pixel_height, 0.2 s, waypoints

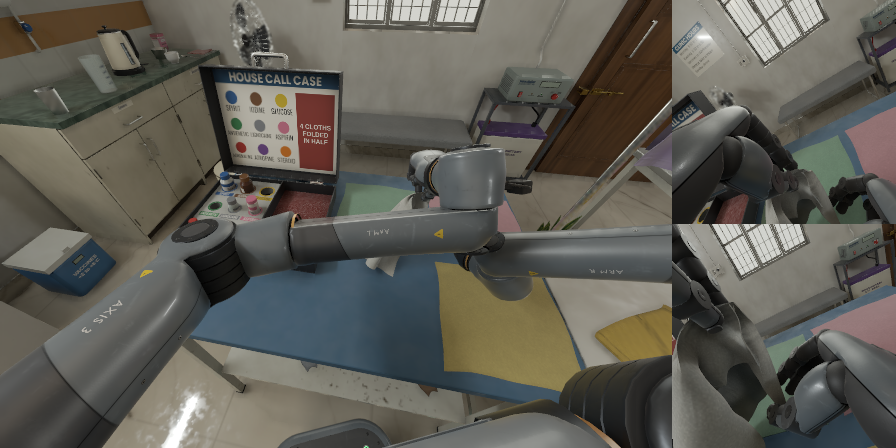R 199 452 422, -76 46 46, 52 1 85, 21, tips 17 28 123, 25 65 124, 6 65 124, -13 40 67. L 190 330 420, 6 95 32, 5 32 -95, 0, tips 16 -35 125, 24 -52 125, 6 -51 124, -14 -43 56. Base. Head -11 46. Camera 521, 0 72 70, 100 0 0

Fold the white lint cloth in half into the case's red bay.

R415228069500499500494t500503500i500496500m500496500r500500501 L424190191t503478493i499512496m500506496r500500500 B500500500
